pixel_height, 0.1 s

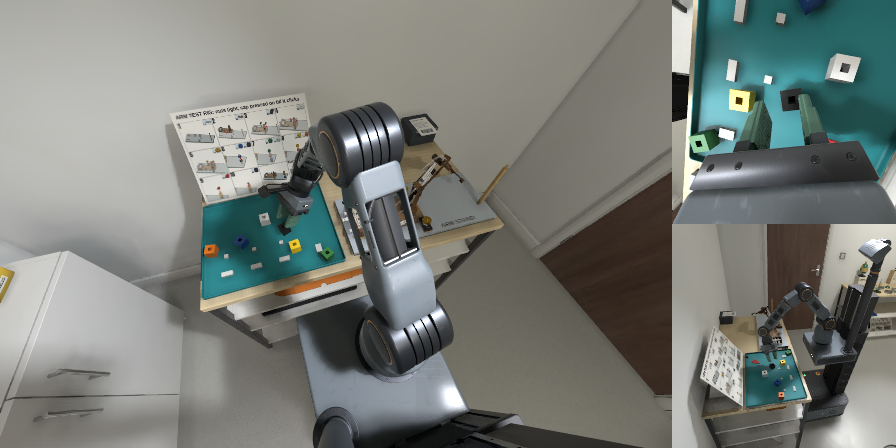R -154 612 440, -41 85 -33, -64 0 77, 36. Base. Camera 682, 0 82 57, 100 0 0

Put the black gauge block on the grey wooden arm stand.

R286218065500501500500
